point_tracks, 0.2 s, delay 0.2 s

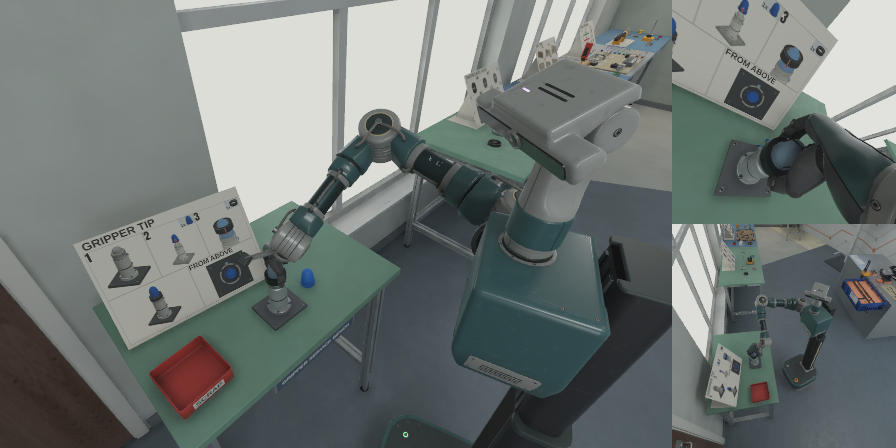R -160 135 951, -1 78 63, -46 -56 69, 50, tips 14 12 124, 24 78 125, 6 76 125, -10 40 59, -21 40 54. Base. Camera 844, 1 -78 -63
0: (270.9, 239.8, 0.876)
1: (280.1, 282.0, 0.927)
2: (271.2, 264.9, 0.975)
3: (0.014, 0.012, 0.124)
4: (0.024, 0.078, 0.125)
5: (0.006, 0.076, 0.125)
6: (-0.010, 0.040, 0.059)
7: (-0.021, 0.040, 0.054)
base: (0.000, 0.000, 0.000)

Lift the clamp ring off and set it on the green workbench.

0: (270.9, 239.8, 0.873)
1: (284.9, 275.3, 0.944)
2: (265.5, 271.7, 0.953)
3: (0.017, 0.033, 0.121)
4: (0.023, 0.065, 0.123)
5: (0.006, 0.065, 0.122)
6: (-0.010, 0.042, 0.056)
7: (-0.021, 0.041, 0.052)
